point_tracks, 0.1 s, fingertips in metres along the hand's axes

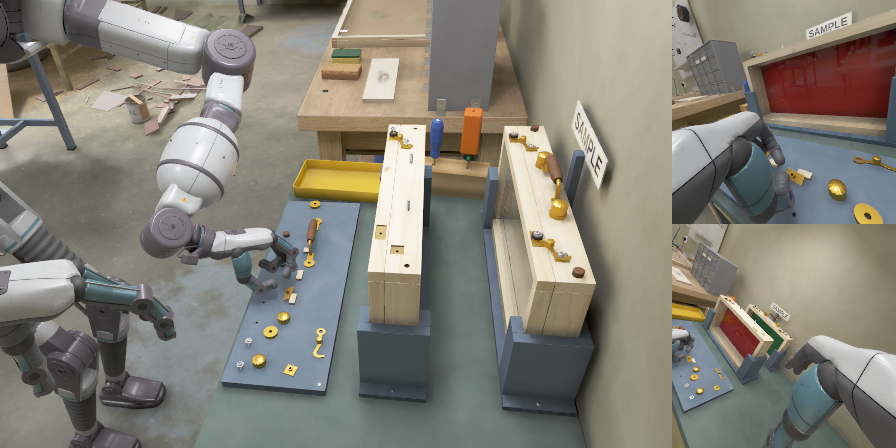R -253 135 564, 33 67 67, 88 -48 4, 119, tips 21 -14 152, 30 130 154, 6 130 155. L -113 120 1087, 50 77 39, -74 62 -27, 3, tips 24 -41 134, 27 -76 136, 9 -54 93. Base. Camera 783, -6 -78 -62
0: (17.3, 282.3, 0.484)
1: (41.1, 380.5, 0.561)
2: (157.2, 317.0, 0.567)
3 thumb: (0.021, -0.014, 0.152)
4 index: (0.030, 0.130, 0.154)
5 middle: (0.006, 0.130, 0.155)
10: (247.5, 237.1, 1.040)
11: (276.1, 284.9, 1.084)
12: (284.8, 277.6, 1.090)
13 thumb: (0.024, -0.041, 0.134)
14 index: (0.027, -0.076, 0.136)
15 middle: (0.009, -0.054, 0.093)
base: (0.000, 0.000, 0.000)

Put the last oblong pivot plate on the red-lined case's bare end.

0: (17.1, 281.8, 0.484)
1: (41.1, 380.1, 0.561)
2: (157.2, 316.6, 0.567)
10: (251.5, 241.9, 1.037)
11: (280.3, 289.7, 1.080)
12: (289.0, 282.3, 1.086)
14 index: (0.027, -0.075, 0.136)
15 middle: (0.009, -0.054, 0.092)
